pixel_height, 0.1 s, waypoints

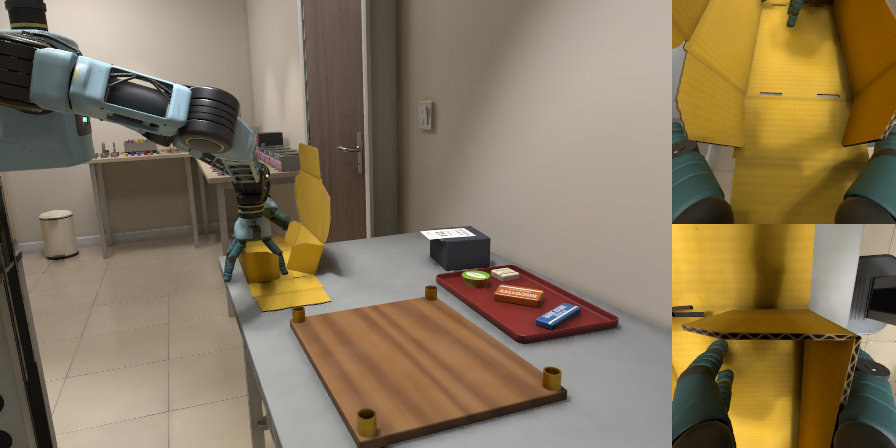R -206 387 1141, -1 100 0, -96 -1 -29, 112, tips 19 -66 131, 19 66 131, -19 65 131, -19 -67 131. L -205 381 1391, 21 74 -64, -95 0 -31, 112, tips 18 94 113, 19 -96 112, -19 -94 113, -19 94 113. Base. Camera 401, -1 24 97, 100 4 0

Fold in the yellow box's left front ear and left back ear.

R255273006498500505490t498502502i500499500m500501500r500503501 L263239026500502500499t500501499i500501501m500500499r500500500 B500500500
